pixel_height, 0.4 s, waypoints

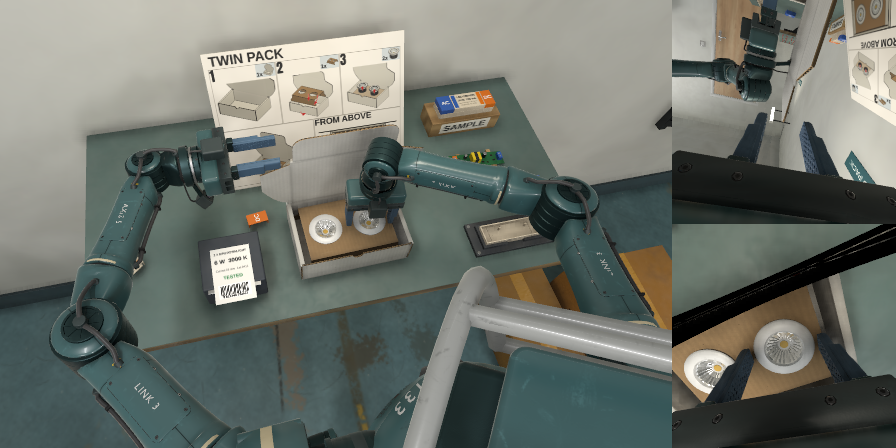R 117 866 497, 0 100 1, 100 -1 10, 77. L -79 673 514, 97 0 24, -24 1 97, 40. Base. Camera 930, 5 87 48, 100 -5 0

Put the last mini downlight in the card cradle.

R370214076500500500504 L270151257500500500500 B500500500
